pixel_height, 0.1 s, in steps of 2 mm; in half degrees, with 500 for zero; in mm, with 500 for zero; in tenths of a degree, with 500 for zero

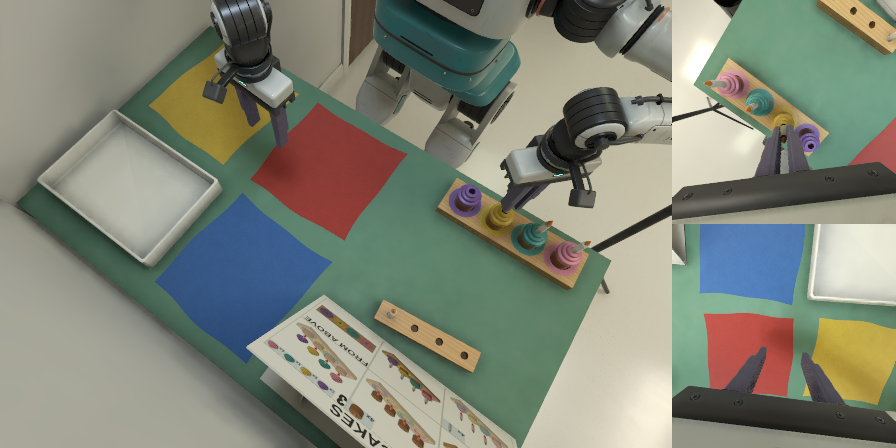R -129 674 461, 0 100 0, -77 0 64, 64. L 332 699 319, 0 100 0, -98 0 -18, 11. Base. Camera 1590, 0 93 37, 100 0 0

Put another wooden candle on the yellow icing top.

L511202443500500500497 B500500500
